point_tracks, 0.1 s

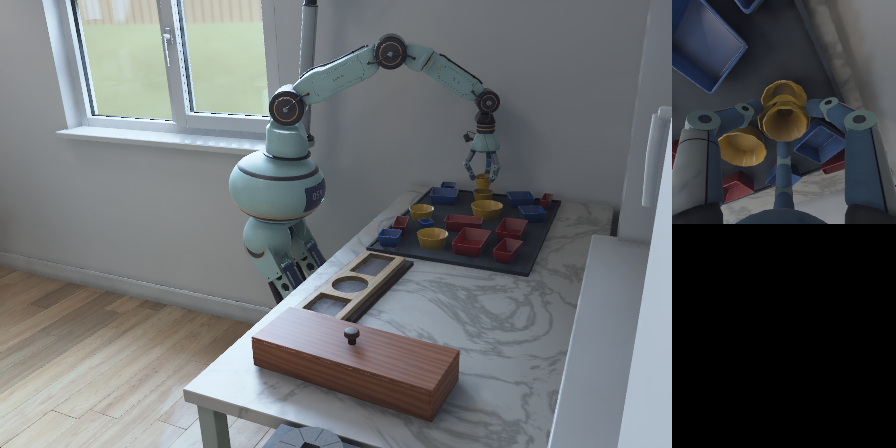R 497 -162 2031, 5 93 36, 100 -4 -1, 54, tips 0 -35 146, 30 17 146, -31 17 146. Base. Camera 700, -4 -93 -36
0: (484.2, 139.9, 1.988)
1: (471.7, 175.4, 2.031)
2: (493.8, 174.4, 2.030)
3: (0.000, -0.035, 0.146)
4: (0.030, 0.017, 0.146)
5: (-0.031, 0.017, 0.146)
base: (0.000, 0.000, 0.000)

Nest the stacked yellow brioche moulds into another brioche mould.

0: (483.8, 144.8, 1.997)
1: (473.8, 180.2, 2.037)
2: (491.3, 179.4, 2.036)
3: (0.000, -0.025, 0.143)
4: (0.018, 0.010, 0.142)
5: (-0.017, 0.010, 0.142)
